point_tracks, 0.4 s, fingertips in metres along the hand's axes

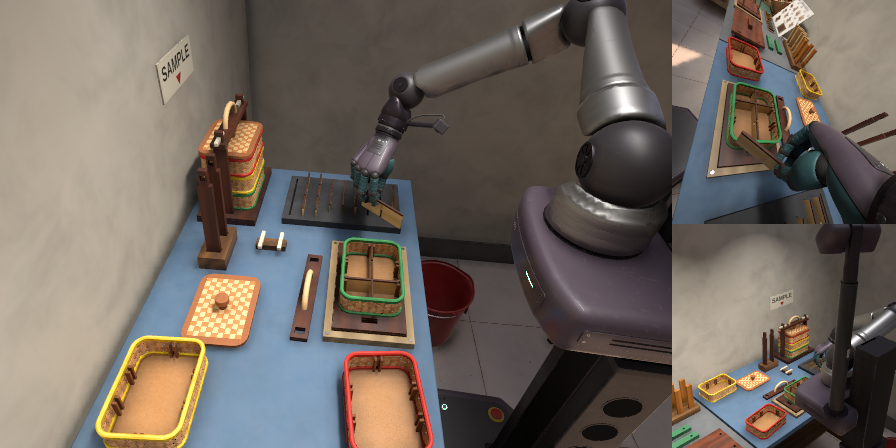R 85 -58 985, -4 78 63, -59 49 -64, 0, tips 15 41 124, 22 57 125, 4 55 124, -10 40 66, -21 39 59. Base. Camera 717, 6 -77 -63
0: (378.9, 149.0, 0.910)
1: (375.6, 194.7, 0.992)
2: (370.8, 198.8, 0.979)
3 thumb: (0.015, 0.041, 0.124)
4 index: (0.022, 0.057, 0.125)
5 middle: (0.004, 0.055, 0.124)
6 ring: (-0.010, 0.040, 0.066)
7 little: (-0.021, 0.039, 0.059)
base: (0.000, 0.000, 0.000)

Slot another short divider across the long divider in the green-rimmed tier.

0: (372.6, 162.4, 0.851)
1: (369.2, 209.3, 0.934)
2: (367.0, 214.8, 0.919)
3 thumb: (0.015, 0.052, 0.120)
4 index: (0.021, 0.052, 0.123)
5 middle: (0.004, 0.051, 0.122)
7 little: (-0.021, 0.039, 0.060)
